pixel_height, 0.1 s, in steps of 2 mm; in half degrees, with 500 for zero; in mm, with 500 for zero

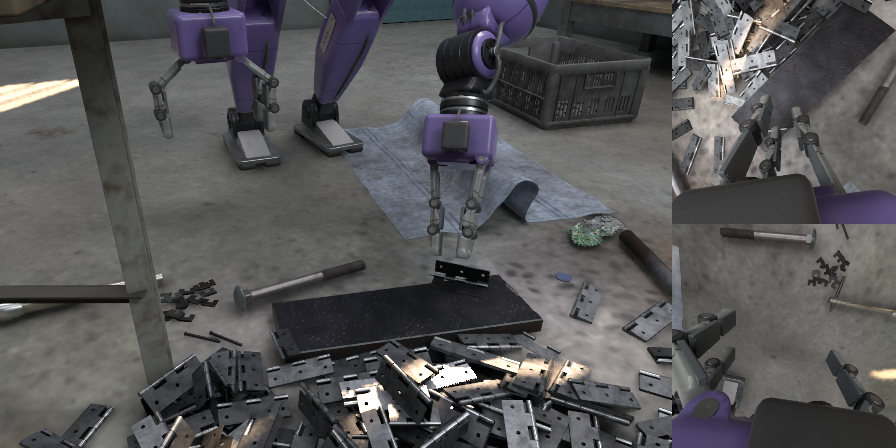R -172 249 755, 0 100 0, -92 0 -40, 128. L 154 360 623, -10 86 -50, -94 8 34, 24. Camera 452, 0 47 88, 100 0 0

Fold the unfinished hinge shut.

R217130101 L451244043500500500500
